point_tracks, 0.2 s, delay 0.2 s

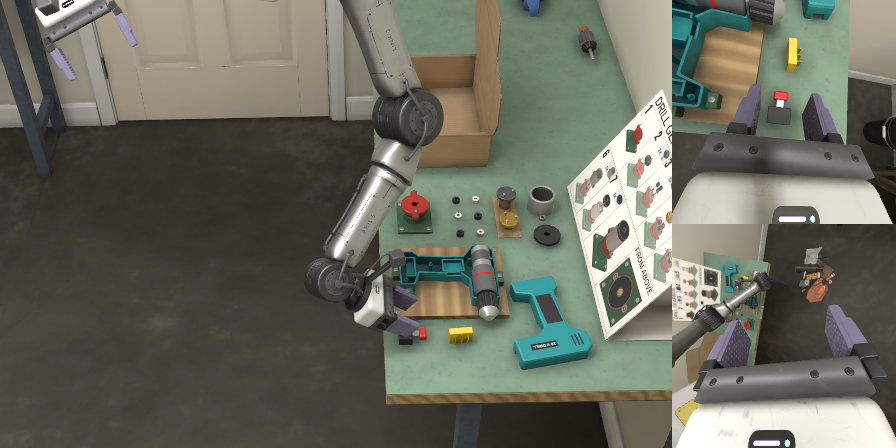R -356 -254 1465, 47 85 24, -87 50 -5, 94. L 131 167 1786, 83 39 39, 0 71 -71, 53. Base. Camera 1453, -3 -71 -71
0: (56.7, -17.2, 1.436)
1: (132.7, 36.4, 1.467)
2: (66.5, 73.2, 1.462)
10: (352.4, 290.1, 1.739)
11: (407.3, 329.2, 1.761)
12: (405.2, 298.7, 1.812)
base: (0.000, 0.000, 0.000)

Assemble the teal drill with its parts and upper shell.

0: (56.5, -17.2, 1.436)
1: (132.5, 36.4, 1.467)
2: (66.3, 73.2, 1.462)
10: (352.4, 292.6, 1.744)
11: (407.1, 331.7, 1.766)
12: (405.1, 301.2, 1.817)
